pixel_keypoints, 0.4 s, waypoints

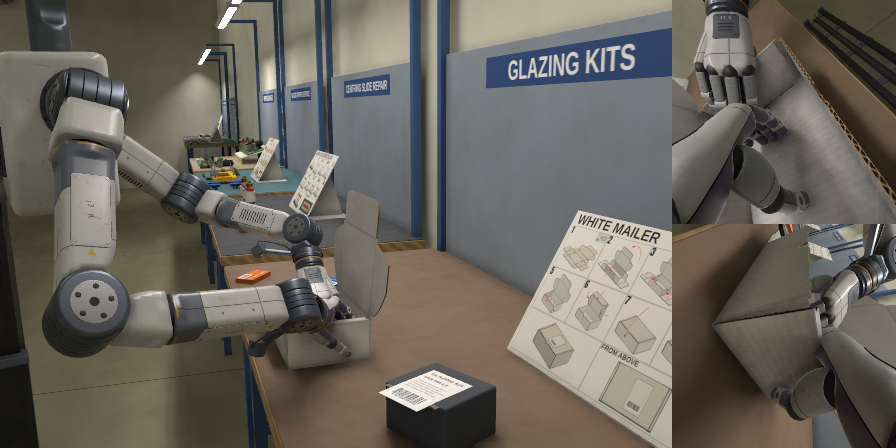R 13 233 1204, 59 67 44, -24 -37 90, 4, tips 14 35 124, 22 53 122, 4 56 124, -12 58 122, -27 61 110. L -50 227 1311, 4 98 18, -27 -16 95, 73, tips 15 -1 124, 21 -90 125, 4 -89 125, -12 -92 121, -28 -93 107. Base. Camera 480, -3 -98 -18

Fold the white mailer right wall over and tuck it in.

R470644498508709500504695504t499500500r500501500l500501500 L473593505471667503481689508t500498500i500499500m500499500r500500500 B500500500
